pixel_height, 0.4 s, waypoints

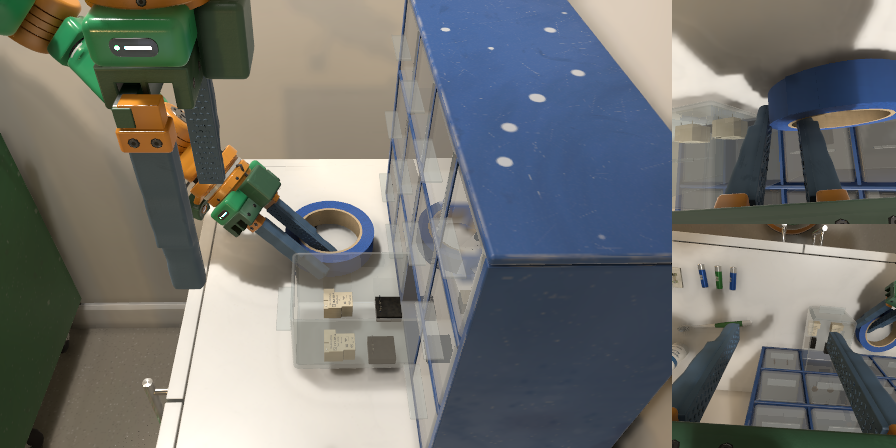R -80 232 247, 0 100 0, -2 0 100, 80. L -10 500 452, 75 61 -25, 31 1 95, 21. Camera 526, 1 70 72, 100 -2 0

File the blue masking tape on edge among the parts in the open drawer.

R198211294500500500500 L319210112480494505480
